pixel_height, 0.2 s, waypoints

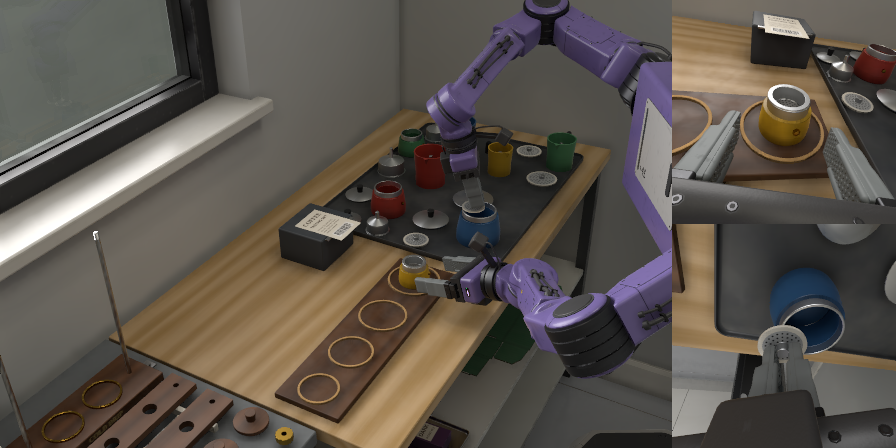R 247 821 1410, 27 96 -3, 14 -1 99, 11. L 150 887 1244, -71 31 63, 67 0 74, 78. Camera 940, -2 52 85, 100 5 0

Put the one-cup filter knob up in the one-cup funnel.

R435225114499496502489 L435273053
